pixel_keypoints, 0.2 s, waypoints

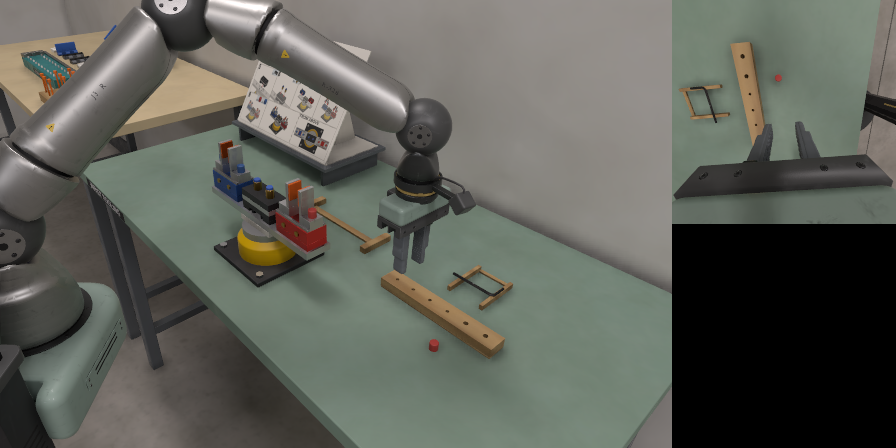R 117 57 817, -1 85 53, -76 34 -56, 32. Base. Camera 1433, 0 -85 -53

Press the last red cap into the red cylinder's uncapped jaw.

R606549514607629513587650513 B500500500
